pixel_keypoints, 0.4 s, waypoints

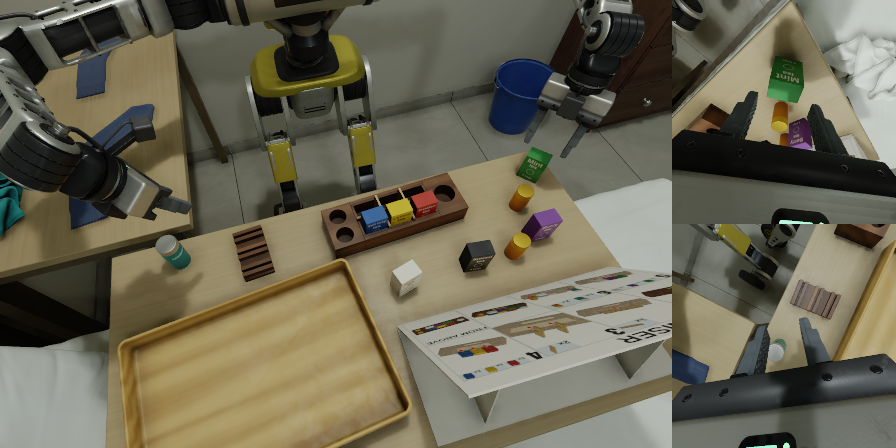R -261 -39 613, 29 16 94, 81 49 -33, 37. L 421 -160 761, -10 68 73, 82 47 -33, 62. Base. Camera 1471, -5 -51 -86

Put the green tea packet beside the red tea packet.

R274432500 L731321550 B500500500
